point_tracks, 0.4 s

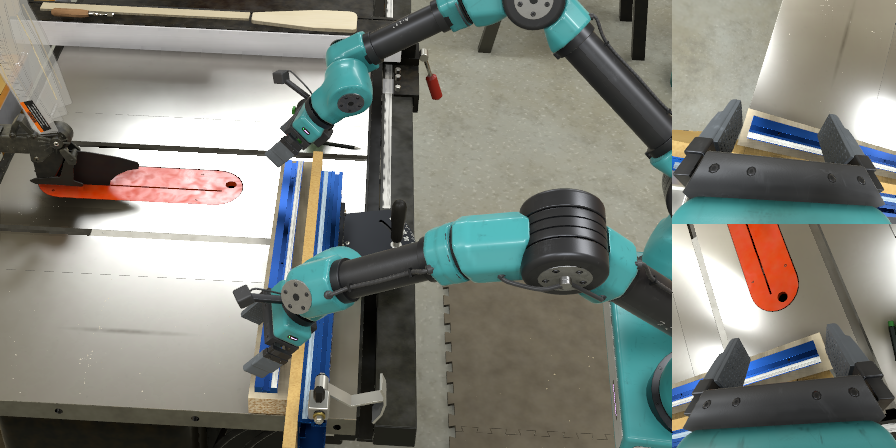R -103 -157 2081, -67 50 55, 24 -55 80, 94. L -126 185 1678, -66 56 51, -9 -73 68, 94. Camera 1350, 3 -76 -65
0: (323.2, 108.1, 2.015)
1: (274.2, 157.3, 2.035)
2: (290.5, 128.8, 2.126)
10: (303.8, 300.5, 1.617)
11: (253.5, 311.8, 1.716)
12: (256.5, 369.9, 1.639)

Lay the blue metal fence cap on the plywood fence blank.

0: (352.1, 76.9, 1.968)
1: (301.5, 127.5, 1.988)
2: (317.0, 99.7, 2.079)
10: (340.4, 268.2, 1.568)
11: (286.4, 281.6, 1.668)
12: (291.0, 340.1, 1.590)
